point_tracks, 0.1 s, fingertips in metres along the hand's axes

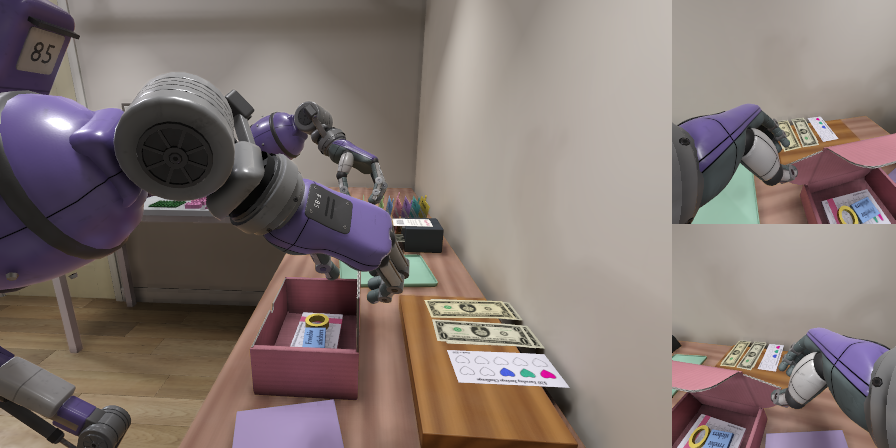R 19 51 389, 8 60 79, 99 4 -13, 31, tips 14 24 125, 21 70 125, 4 70 125, -12 69 122. L 49 -52 729, -3 95 -32, -100 -1 4, 31, tips 15 -24 124, 21 -69 125, 4 -69 125, -12 -70 122. Base. Camera 1170, 0 -96 -29
0: (346.3, 196.1, 0.294)
1: (329.5, 268.6, 0.393)
2: (376.6, 271.3, 0.386)
3 thumb: (0.014, 0.024, 0.125)
4 index: (0.021, 0.070, 0.125)
5 middle: (0.004, 0.070, 0.125)
6 ring: (-0.012, 0.069, 0.122)
10: (359.5, 145.0, 0.768)
11: (346.7, 197.0, 0.730)
12: (371.9, 197.3, 0.728)
13 thumb: (0.015, -0.024, 0.124)
14 index: (0.021, -0.069, 0.125)
15 middle: (0.004, -0.069, 0.125)
16 ring: (-0.012, -0.070, 0.122)
base: (0.000, 0.000, 0.000)

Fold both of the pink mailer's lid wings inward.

0: (345.8, 195.8, 0.294)
1: (329.5, 268.6, 0.392)
2: (376.9, 271.2, 0.385)
3 thumb: (0.015, 0.024, 0.125)
5 middle: (0.004, 0.069, 0.125)
6 ring: (-0.012, 0.070, 0.122)
10: (360.7, 145.0, 0.766)
11: (348.4, 197.3, 0.728)
12: (373.3, 197.4, 0.726)
15 middle: (0.004, -0.070, 0.126)
